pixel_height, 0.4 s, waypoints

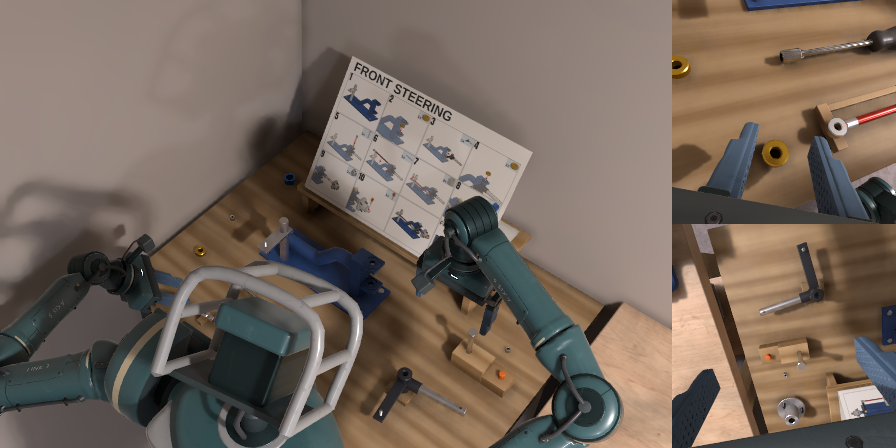R 216 1200 862, 0 100 0, -79 0 61, 110. L -276 1491 1098, 69 67 26, 36 0 -93, 42. Base. Camera 1533, 2 76 65, 100 -2 0

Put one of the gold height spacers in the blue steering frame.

R452306333 L180296022501500500500
